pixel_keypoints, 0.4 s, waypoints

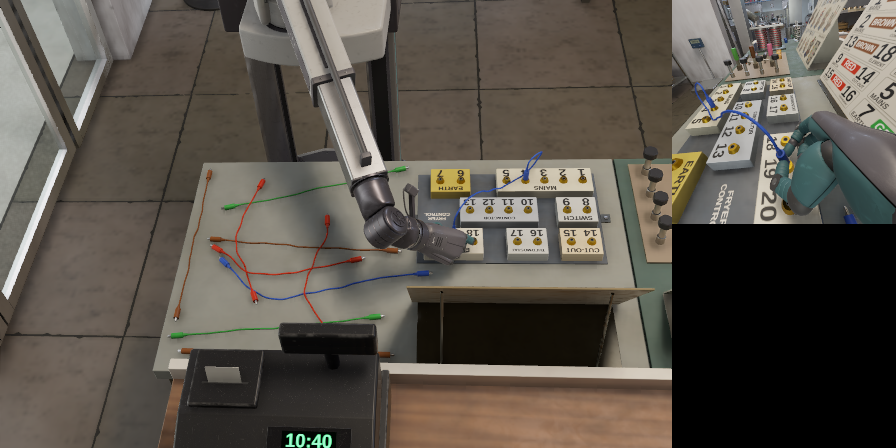R 257 26 1845, 26 -2 97, 91 33 -24, 0, tips 18 37 103, 20 58 103, 7 33 81, -9 30 74, -16 31 64. Base. Camera 1484, -9 -64 -76

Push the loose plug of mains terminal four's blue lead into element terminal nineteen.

R608525506611520506620524506t503522485i504479484m500498494r500498494l500499495 B500500500
